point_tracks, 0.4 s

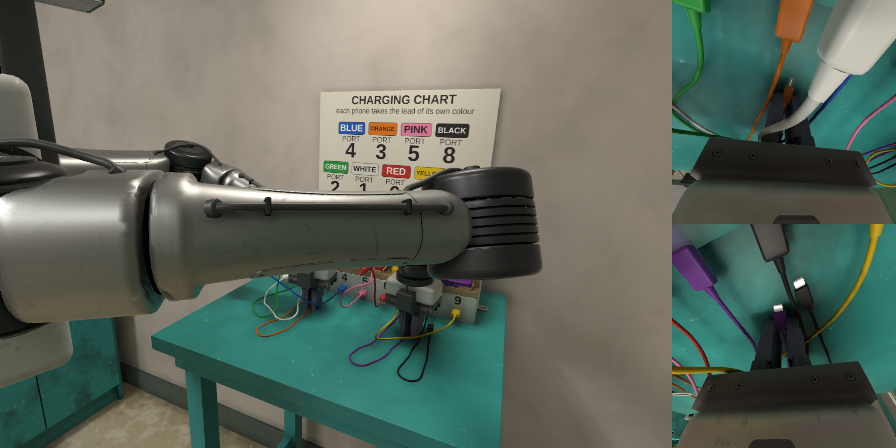R 149 204 722, 0 96 28, 83 16 -53, 11. L -51 174 814, -1 96 29, 94 12 -34, 8. Base. Camera 383, 3 -97 -24
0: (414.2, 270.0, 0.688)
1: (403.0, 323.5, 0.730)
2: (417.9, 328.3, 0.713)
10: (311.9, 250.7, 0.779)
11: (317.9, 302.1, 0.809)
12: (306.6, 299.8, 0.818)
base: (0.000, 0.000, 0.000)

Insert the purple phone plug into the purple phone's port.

0: (420.5, 252.0, 0.677)
1: (410.0, 307.8, 0.718)
2: (422.7, 311.4, 0.705)
10: (312.3, 225.0, 0.765)
11: (316.9, 278.1, 0.796)
12: (308.6, 276.5, 0.803)
